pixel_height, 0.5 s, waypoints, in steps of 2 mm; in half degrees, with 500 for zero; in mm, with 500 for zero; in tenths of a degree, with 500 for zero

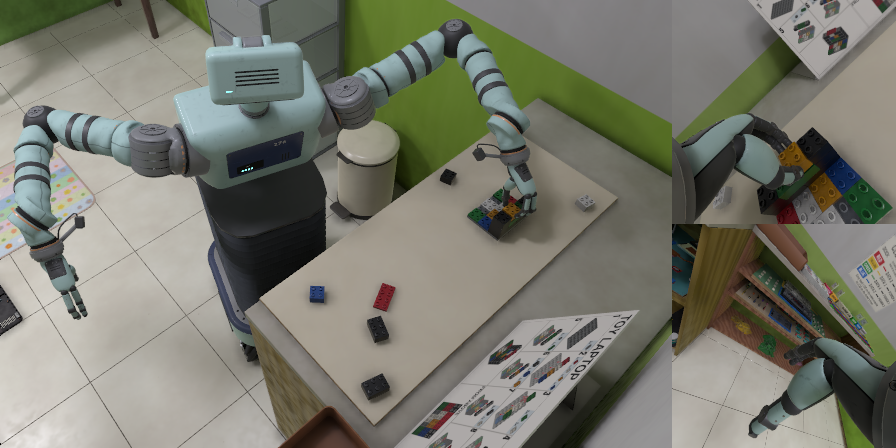R -576 1068 603, 0 100 0, 41 0 -91, 81, tips 13 -10 103, 18 89 104, 3 90 105. L 413 992 794, -8 99 -9, -61 2 79, 26, tips 13 -21 104, 20 -59 105, 5 -59 105. Base. Camera 1892, 0 80 60, 100 0 0

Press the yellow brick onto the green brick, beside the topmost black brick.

R077295412500500500500 L511208447500500500485t502472490i499513497m499514495 B500500500
